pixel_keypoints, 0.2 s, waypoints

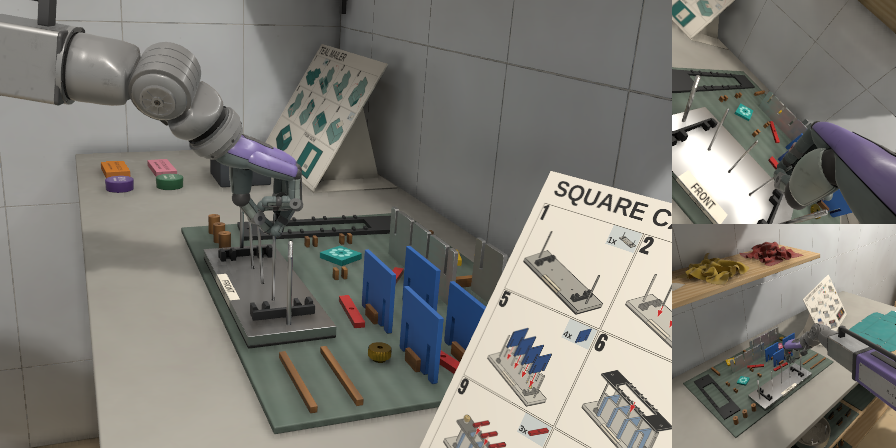R -83 2 940, 6 93 36, 87 -23 44, 0, tips 17 45 118, 17 59 122, 5 51 121, -9 31 78, -19 32 70. Base. Camera 1229, 4 -95 -32

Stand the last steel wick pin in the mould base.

R426359503426500501443494503t500502499i500499500m500499500r500500500l500500501
